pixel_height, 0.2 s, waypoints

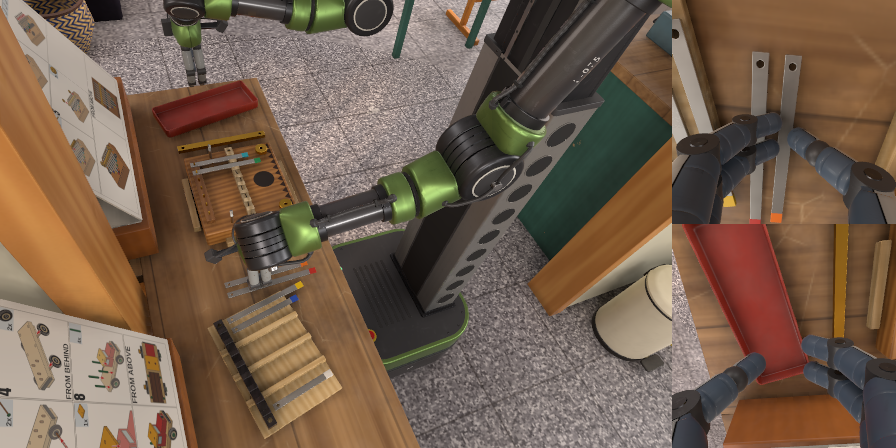R -246 662 871, 1 100 0, 38 0 -93, 28, tips 0 -23 145, 12 22 147, -12 22 147. L -67 789 436, 0 100 0, -38 0 93, 5, tips 0 12 145, 12 -10 146, -12 -10 146. Base. Camera 808, 10 81 58, 99 -12 0

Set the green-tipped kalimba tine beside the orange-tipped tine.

R193072146500500500501t500500500i500500500m500501500 L254270030500500500501t500500500i500500501m500499500 B500500500
